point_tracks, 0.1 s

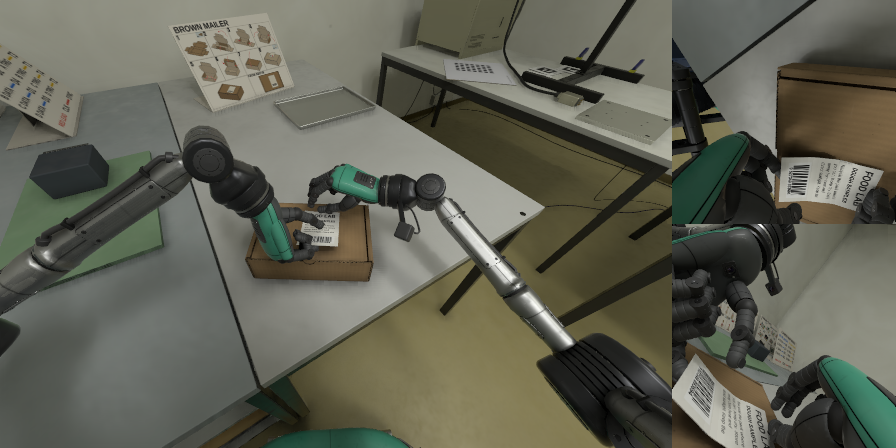R -37 -41 530, -65 35 67, -70 -62 -36, 9, tips 17 36 124, 23 59 126, 6 60 126, -10 40 66, -21 39 59. L -38 20 449, 73 3 68, 23 -95 -20, 14, tips 15 -28 124, 15 -72 125, 6 -43 73, -10 -40 65, -21 -39 58. Base. Head -3 34. Camera 1183, 1 -67 -75
0: (357.9, 177.1, 0.449)
1: (322.6, 208.0, 0.535)
2: (312.9, 199.3, 0.524)
3: (0.017, 0.036, 0.124)
4: (0.023, 0.059, 0.126)
5: (0.006, 0.060, 0.126)
6: (-0.010, 0.040, 0.066)
7: (-0.021, 0.039, 0.059)
10: (250.1, 233.7, 0.368)
11: (316.1, 224.8, 0.446)
12: (312.2, 242.6, 0.452)
13: (0.015, -0.028, 0.124)
14: (0.015, -0.072, 0.125)
15: (0.006, -0.043, 0.073)
16: (-0.010, -0.040, 0.065)
17: (-0.021, -0.039, 0.058)
base: (0.000, 0.000, 0.000)
head: (-0.049, 0.587)

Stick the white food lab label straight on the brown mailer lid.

0: (357.6, 179.0, 0.454)
1: (325.5, 211.8, 0.542)
2: (310.5, 198.6, 0.527)
3: (0.012, 0.020, 0.126)
10: (247.2, 243.5, 0.355)
11: (314.1, 231.5, 0.436)
12: (310.8, 248.5, 0.442)
13: (0.015, -0.029, 0.124)
14: (0.015, -0.067, 0.125)
15: (0.006, -0.043, 0.074)
16: (-0.010, -0.040, 0.066)
17: (-0.021, -0.039, 0.060)
head: (-0.046, 0.584)
